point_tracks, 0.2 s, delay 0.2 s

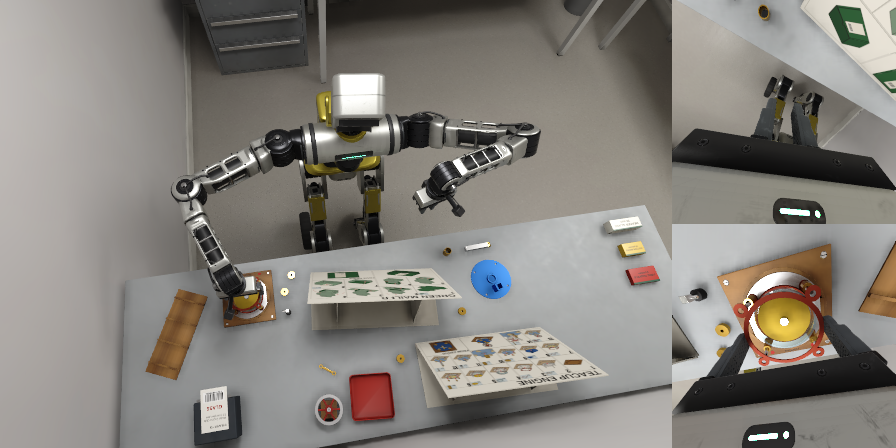R -293 222 1249, -1 36 93, -99 13 -7, 102. L 279 -50 1211, -2 36 93, -91 37 -16, 22. Base. Camera 1329, 2 -36 -93
0: (234.4, 284.8, 1.138)
1: (262.0, 290.2, 1.253)
2: (223.5, 295.8, 1.245)
10: (435.7, 189.6, 1.099)
11: (419.7, 209.1, 1.207)
12: (431.8, 204.1, 1.214)
base: (0.000, 0.000, 0.000)

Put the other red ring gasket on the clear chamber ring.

0: (234.1, 285.1, 1.140)
1: (261.1, 290.5, 1.256)
2: (223.9, 295.9, 1.248)
10: (435.7, 189.7, 1.099)
11: (419.7, 209.2, 1.207)
12: (431.8, 204.1, 1.214)
